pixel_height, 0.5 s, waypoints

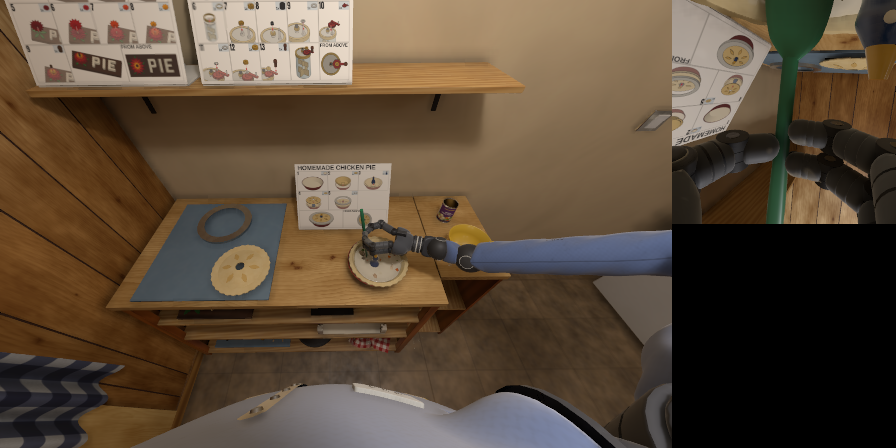R 103 674 540, -93 13 35, -36 1 -93, 5, tips 0 -16 159, 15 13 160, -15 12 161. Base. Head 0 49. Camera 835, 0 75 66, 100 0 0

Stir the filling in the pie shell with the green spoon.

R365250161499500501495t500515491i500488494m500488493 B500500500 E502495
